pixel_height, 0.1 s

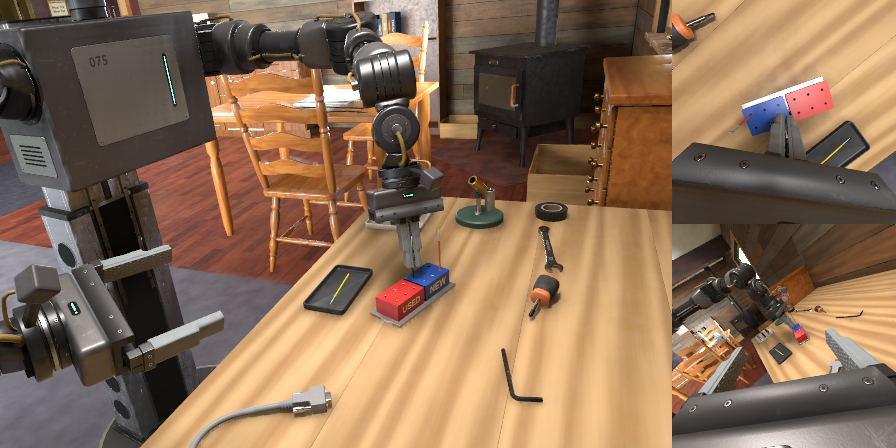R -189 262 463, 76 7 64, 60 31 -74, 110. L 84 392 721, 6 97 -25, -97 0 -22, 2. Camera 460, -4 40 91, 99 10 0

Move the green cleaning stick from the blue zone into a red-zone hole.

R183287198 L411250083500500500498
